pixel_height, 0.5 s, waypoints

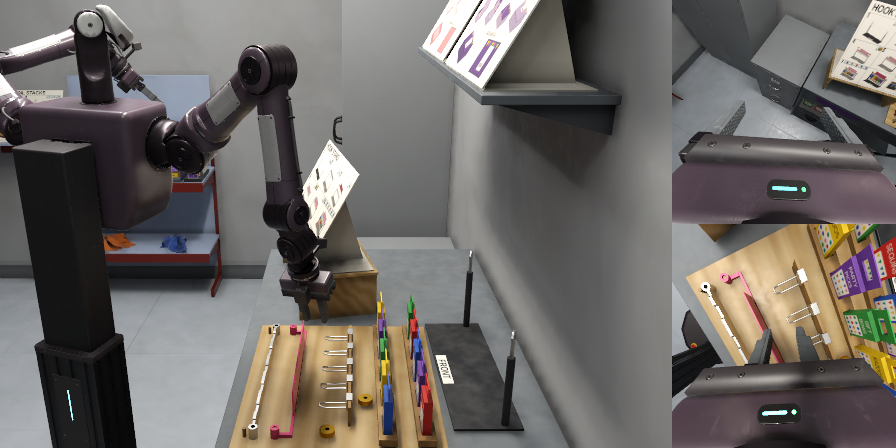R -48 692 1331, 16 95 27, 93 -6 -36, 34. L -570 318 2075, 63 72 29, 41 0 -91, 110. Base. Camera 827, 0 33 94, 100 0 0

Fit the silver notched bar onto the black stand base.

R264327128505461505500 L154098510500500500500 B500500500
